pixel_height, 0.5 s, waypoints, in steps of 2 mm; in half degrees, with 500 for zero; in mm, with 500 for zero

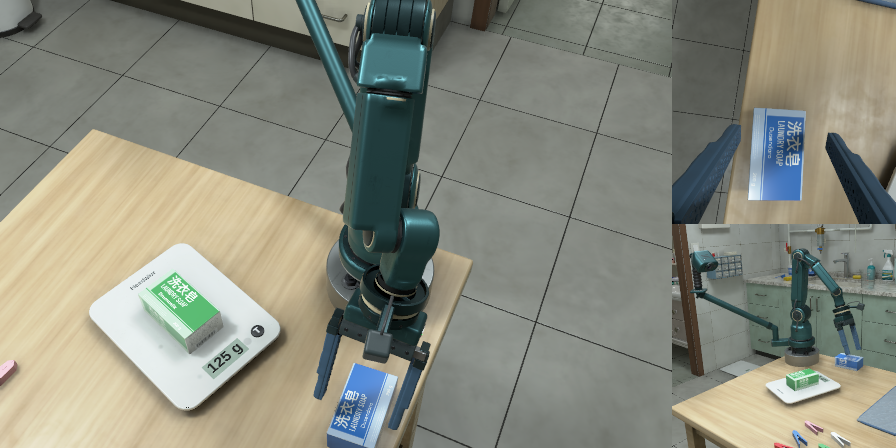R 26 751 361, -21 93 -31, -93 -8 37, 80. Camera 1607, 0 77 64, 100 0 0

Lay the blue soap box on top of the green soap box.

R357424404506497497501
